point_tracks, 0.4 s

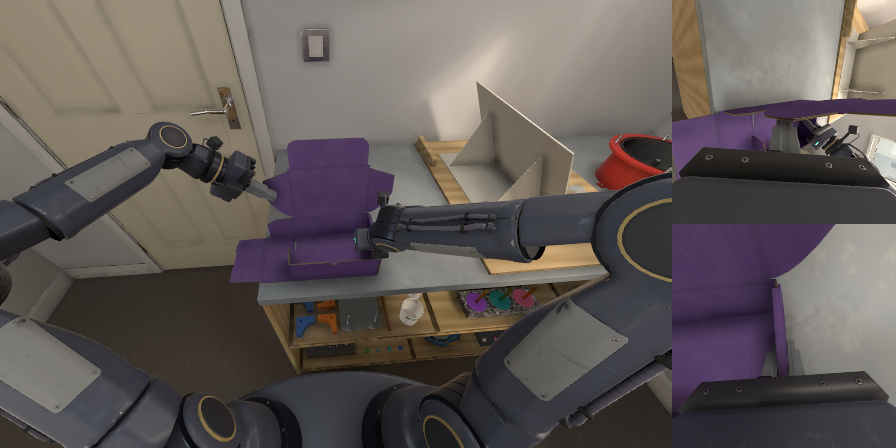R 96 55 673, -4 21 98, 100 -5 5, 9. L -159 -70 609, 69 33 64, 71 -48 -51, 0. Base. Head -4 48. Camera 560, 0 -67 -74
0: (380.1, 236.6, 0.556)
1: (365.1, 243.9, 0.673)
2: (375.9, 243.3, 0.674)
10: (221.1, 171.2, 0.532)
11: (271.9, 191.8, 0.604)
12: (267.2, 196.3, 0.614)
base: (0.000, 0.000, 0.000)
head: (-0.077, 0.836)

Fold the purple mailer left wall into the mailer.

0: (380.1, 238.9, 0.559)
1: (365.6, 244.2, 0.676)
2: (375.4, 243.7, 0.678)
10: (217.7, 170.0, 0.540)
11: (268.3, 190.5, 0.612)
12: (263.6, 195.0, 0.622)
